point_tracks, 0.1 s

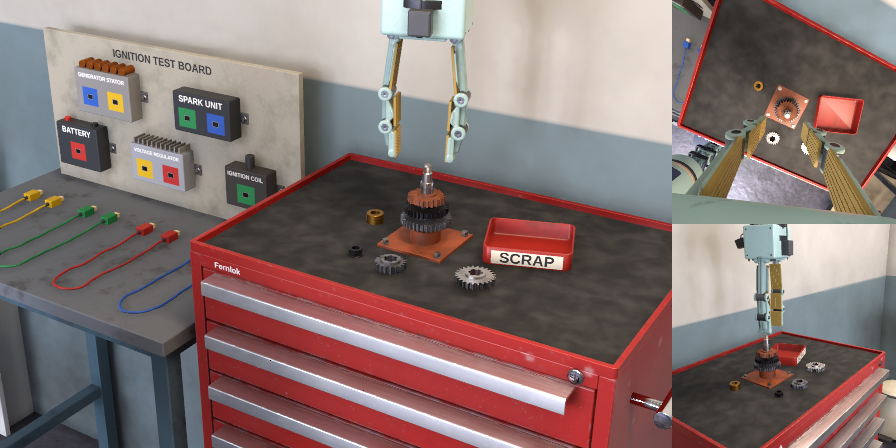R 128 -122 1525, 0 91 41, 96 11 -25, 72. Camera 693, -1 -91 -41
0: (424.9, 60.5, 1.476)
1: (391.6, 137.4, 1.537)
2: (452.8, 143.1, 1.514)

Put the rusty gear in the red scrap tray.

0: (429.0, 76.7, 1.501)
1: (398.3, 150.2, 1.569)
2: (455.9, 158.8, 1.533)
